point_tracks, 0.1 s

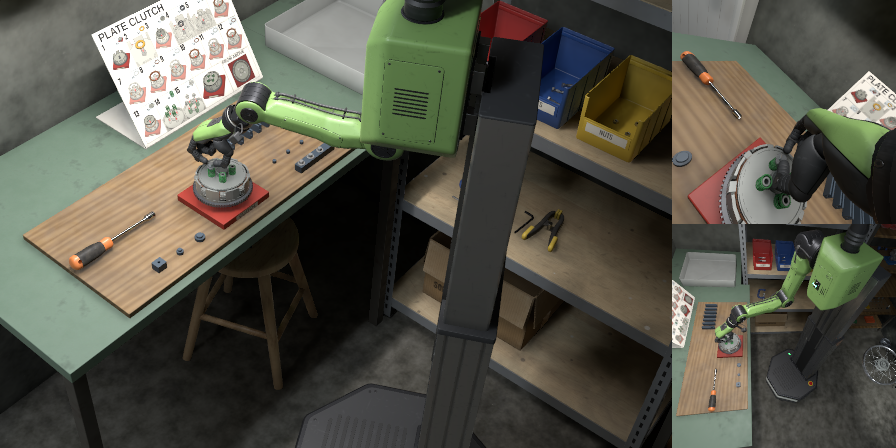R -280 -132 2089, -4 73 69, -92 -29 26, 5, tips 18 33 105, 19 61 107, 7 45 70, -10 42 62. Base. Camera 2317, 4 -73 -69
0: (207.3, 121.6, 2.007)
1: (215.4, 165.9, 2.086)
2: (205.5, 162.9, 2.092)
3: (0.018, 0.033, 0.105)
4: (0.019, 0.061, 0.107)
5: (0.007, 0.045, 0.070)
6: (-0.010, 0.042, 0.062)
base: (0.000, 0.000, 0.000)

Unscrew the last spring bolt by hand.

0: (207.2, 121.6, 2.007)
1: (214.3, 165.5, 2.087)
2: (206.4, 163.1, 2.092)
3: (0.019, 0.039, 0.104)
4: (0.019, 0.052, 0.106)
5: (0.007, 0.045, 0.069)
